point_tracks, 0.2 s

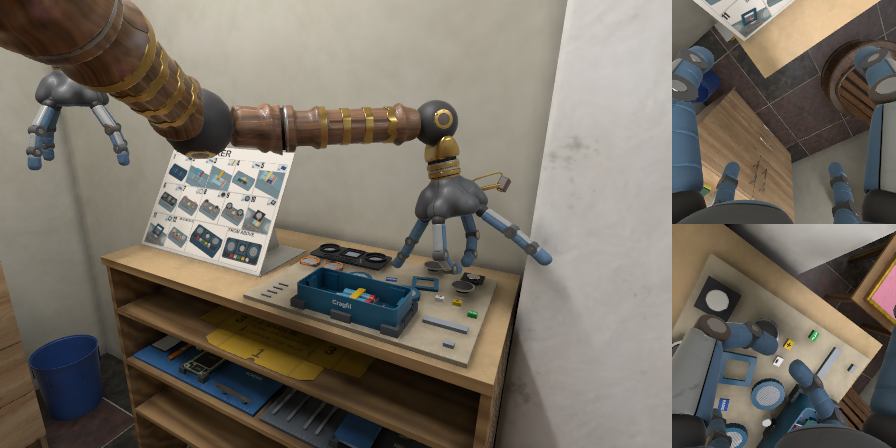R 243 87 739, 22 97 10, -65 22 -73, 26, tips 0 -23 163, 146 0 157, 0 22 163, -145 0 159. L -568 -154 867, -1 96 29, 95 10 -29, 195, tips 0 110 179, 110 0 179, 0 -110 179, -110 0 179. Camera 373, 1 -96 -29
0: (449.9, 207.5, 0.727)
1: (466.2, 264.7, 0.756)
2: (456.5, 272.0, 0.723)
3: (0.000, -0.023, 0.163)
4: (0.146, 0.000, 0.157)
5: (0.000, 0.022, 0.163)
6: (-0.145, 0.000, 0.159)
10: (73.2, 99.1, 0.832)
11: (121.2, 157.2, 0.836)
12: (48.1, 152.9, 0.898)
13: (0.000, 0.110, 0.179)
14: (0.110, 0.000, 0.179)
15: (0.000, -0.110, 0.179)
16: (-0.110, 0.000, 0.179)

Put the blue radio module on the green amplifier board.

0: (447.8, 202.9, 0.728)
1: (463.9, 260.5, 0.756)
2: (453.0, 267.3, 0.724)
6: (-0.146, 0.000, 0.158)
10: (73.0, 99.1, 0.832)
11: (121.0, 157.2, 0.836)
12: (47.8, 152.8, 0.897)
